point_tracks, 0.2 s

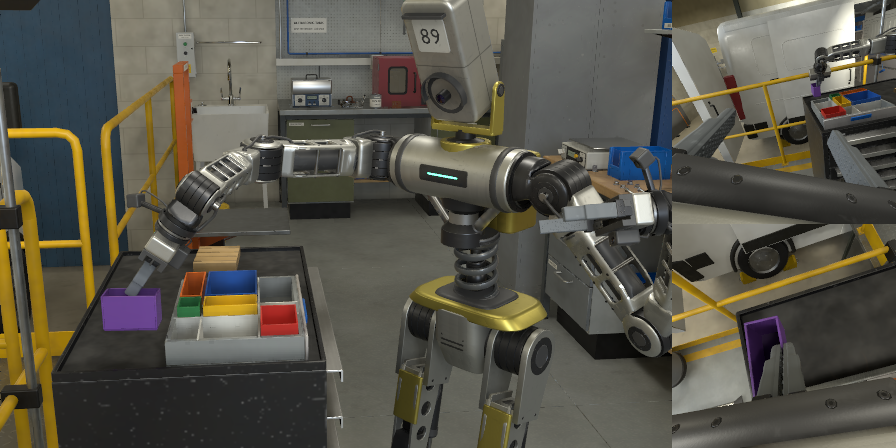R -353 113 1337, -57 79 20, -3 -26 96, 2. L 333 -5 1143, -100 8 -3, -2 15 99, 110. Base. Camera 586, 0 -96 -27
0: (169.4, 233.5, 1.313)
1: (131.6, 289.9, 1.326)
2: (134.5, 285.6, 1.347)
10: (636.2, 213.1, 1.147)
11: (544.7, 226.1, 1.207)
12: (571.5, 212.4, 1.079)
base: (0.000, 0.000, 0.000)

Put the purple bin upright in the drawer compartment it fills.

0: (174.9, 226.7, 1.326)
1: (138.3, 286.0, 1.323)
2: (137.7, 282.3, 1.342)
10: (636.1, 213.0, 1.147)
11: (544.6, 226.0, 1.207)
12: (571.5, 212.3, 1.079)
